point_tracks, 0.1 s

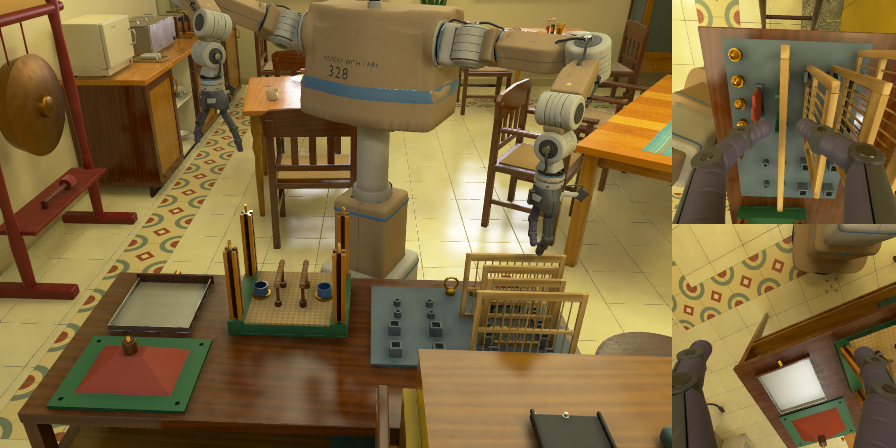R -322 -224 1554, 1 88 47, 87 23 -44, 126, tips 0 -74 146, 0 74 147. L 449 46 1271, 1 88 47, 1 47 -88, 22, tips 0 19 146, 0 -19 147. Base. Camera 854, -1 -88 -47
0: (212.5, 97.8, 1.497)
1: (196.8, 136.8, 1.586)
2: (238.5, 145.7, 1.522)
3: (0.000, -0.074, 0.146)
4: (0.000, 0.074, 0.147)
10: (544.9, 194.9, 1.214)
11: (539.0, 248.2, 1.252)
12: (532.9, 238.8, 1.289)
13: (0.000, 0.019, 0.146)
14: (0.000, -0.019, 0.147)
base: (0.000, 0.000, 0.000)

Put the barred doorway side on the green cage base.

0: (212.4, 97.9, 1.497)
1: (196.8, 136.8, 1.586)
2: (238.4, 145.7, 1.522)
10: (551.5, 196.2, 1.214)
11: (545.1, 249.5, 1.252)
12: (540.1, 240.1, 1.289)
14: (0.000, -0.019, 0.146)
